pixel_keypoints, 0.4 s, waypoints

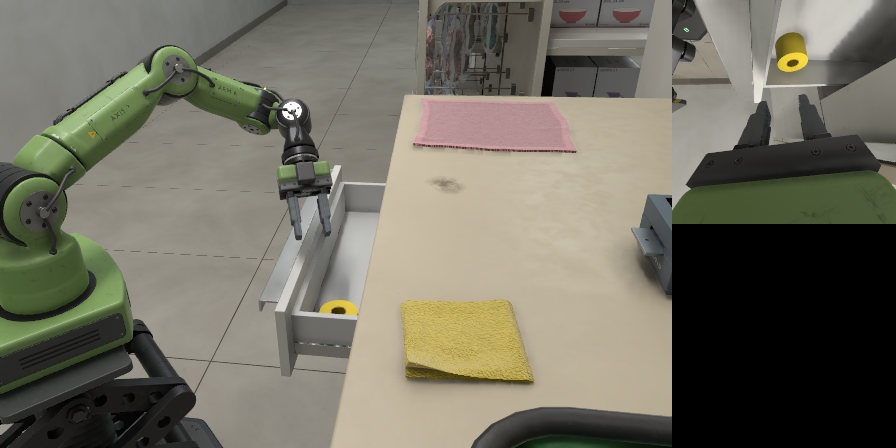R -42 11 1066, 17 94 -30, 98 -13 16, 41. Camera 1305, -3 -88 -48

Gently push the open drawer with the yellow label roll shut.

R419402540440484553450479553
